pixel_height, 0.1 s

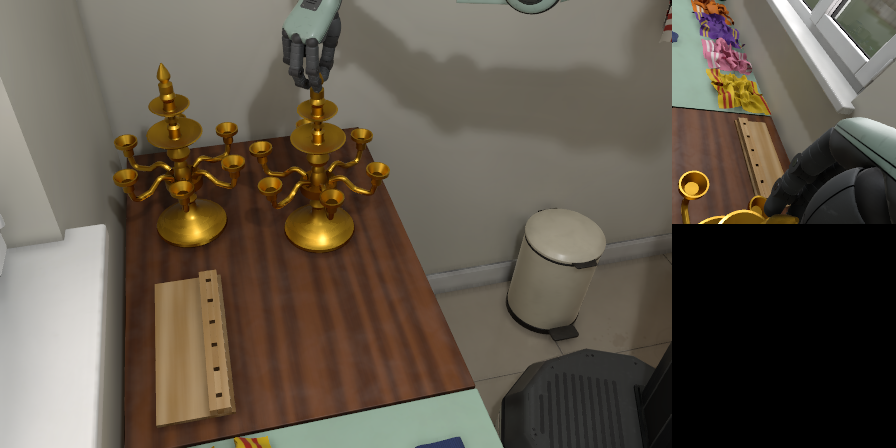R -32 622 1081, 0 100 0, -53 0 -85, 18, tips 20 36 149, 31 73 151, 8 74 151, -13 49 80. Base. Camera 1009, 0 68 74, 100 0 0

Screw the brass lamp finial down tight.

R316077387500500500484t501510497i499494498m500496498r500500499 B500500500
